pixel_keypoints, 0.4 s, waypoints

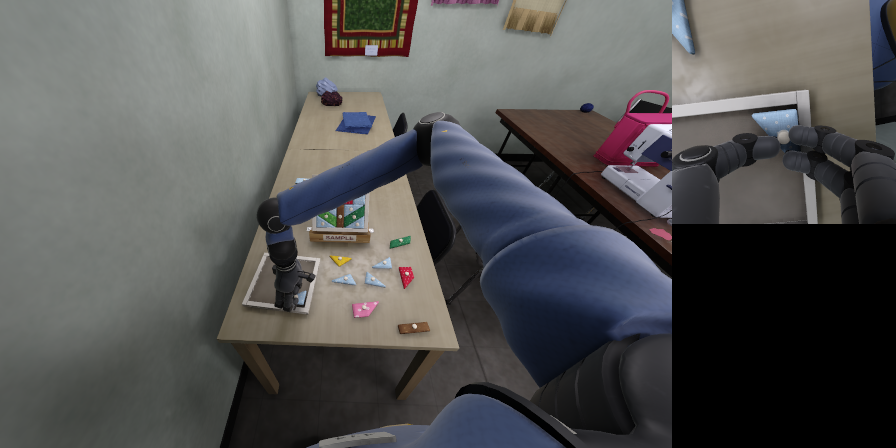R -144 250 852, 0 72 69, -30 66 -69, 5, tips 0 -16 158, 15 14 160, -15 10 159. Base. Head -17 43. Camera 807, 0 -72 -69

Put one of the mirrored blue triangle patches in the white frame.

R453582514459609508456614517t500502499i500498499m500500500
